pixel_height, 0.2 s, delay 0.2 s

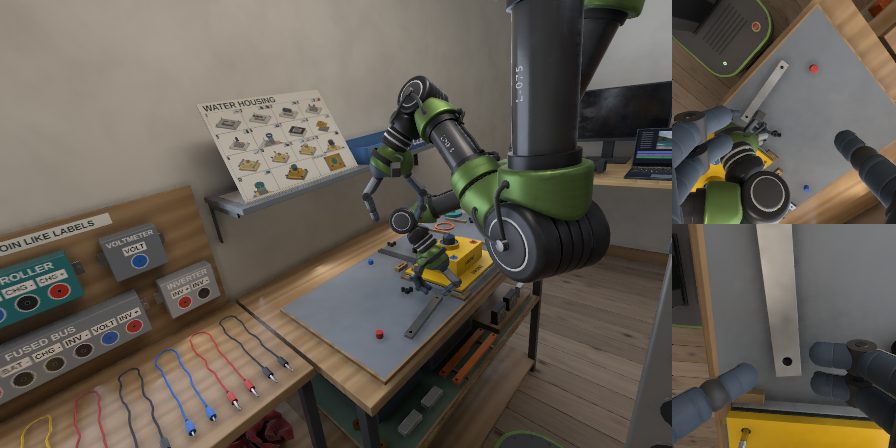R 205 544 779, 4 100 -2, -77 4 64, 34, tips 0 -26 129, 12 25 131, -12 25 131. L 98 243 669, 0 100 0, -99 0 15, 76, tips 0 47 145, 12 -47 147, -12 -46 147. Base. Camera 586, -5 35 94, 99 16 0

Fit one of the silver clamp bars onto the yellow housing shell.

R435300018499500501501t500500500i500500500m500500500 L395212342500500500499t500500500i500501500m500500500
